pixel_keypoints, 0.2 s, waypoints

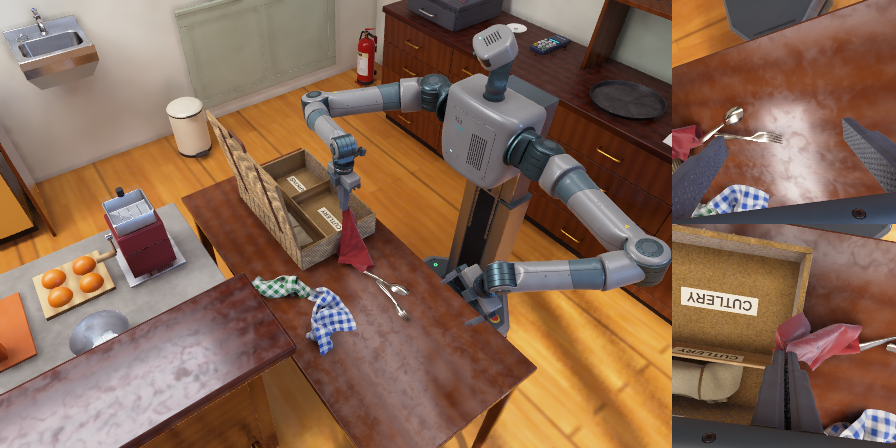R 27 -64 1741, 1 70 72, 57 58 -58, 2. L 362 230 1466, -20 37 91, 46 85 -25, 127. Base. Camera 1403, -1 -70 -71

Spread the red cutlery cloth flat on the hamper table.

R506425495505462493507465497 L638599500 B500500500
